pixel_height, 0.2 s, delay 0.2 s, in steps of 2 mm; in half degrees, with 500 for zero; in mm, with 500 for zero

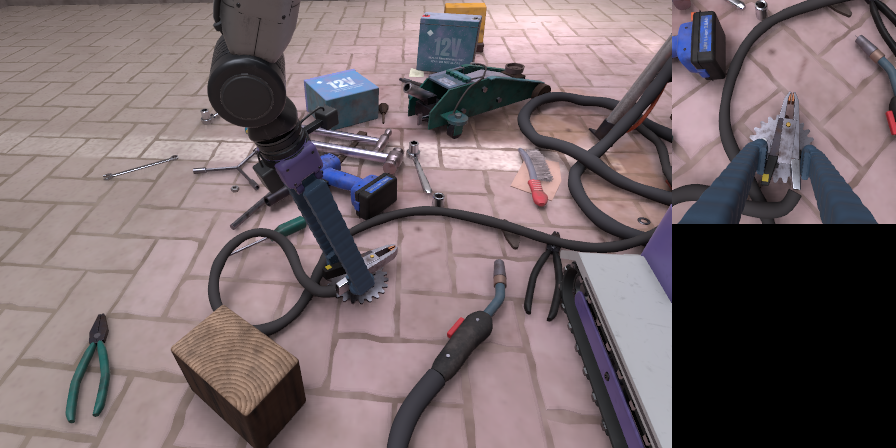R -3 573 543, 25 95 17, 55 0 -83, 52. Camera 630, -3 65 76, 100 4 0

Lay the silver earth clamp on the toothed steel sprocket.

R346266028500509500493
